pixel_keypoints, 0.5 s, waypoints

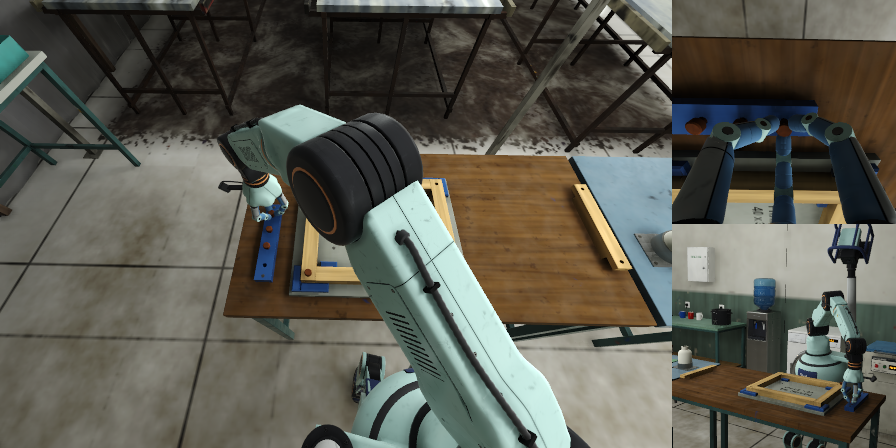R -184 -34 737, 0 49 87, 50 -76 42, 12, tips 0 -14 146, 13 7 146, -12 6 146. Base. Camera 669, 0 -48 -88

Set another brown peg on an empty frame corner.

R422425447431471458436464452t500511495i485492491m515492491 B500500500
